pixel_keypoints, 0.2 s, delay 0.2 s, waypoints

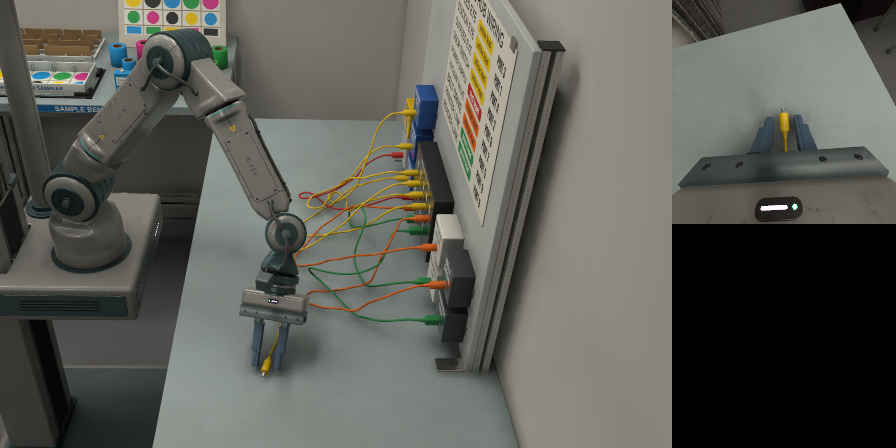R -120 237 1279, -14 99 1, -98 -14 10, 28. Base. Camera 968, 4 -81 -59

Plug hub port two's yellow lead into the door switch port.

R440598499436701500425698498 B500500500
